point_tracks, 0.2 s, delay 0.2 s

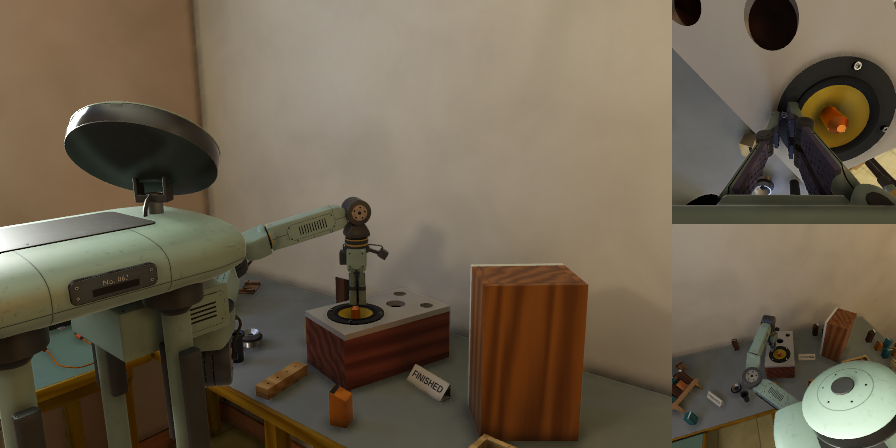R 61 205 1564, 3 98 21, -8 21 -97, 7. Base. Camera 701, -3 -98 -21
0: (355.9, 255.1, 1.539)
1: (357.2, 295.4, 1.577)
2: (356.7, 298.7, 1.551)
base: (0.000, 0.000, 0.000)

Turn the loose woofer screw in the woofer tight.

0: (357.0, 254.6, 1.544)
1: (360.9, 295.7, 1.574)
2: (354.9, 297.2, 1.564)
